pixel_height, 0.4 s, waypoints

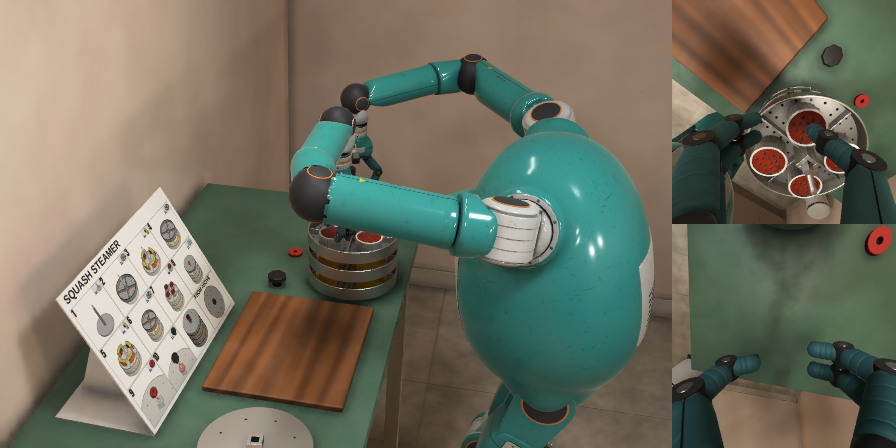R 56 994 1937, -1 100 -1, -100 -1 -9, 45, tips 0 -32 130, 12 31 131, -12 31 131. L 14 925 1626, 0 100 0, -47 0 88, 49, tips 0 33 145, 12 -33 147, -12 -32 147. Base. Camera 1097, 1 49 87, 100 -2 0

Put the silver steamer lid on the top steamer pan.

R351188103500500500501t500500500i500499501m500500501 L306278143500525500497t500498500i500502500m500502500 B500500500
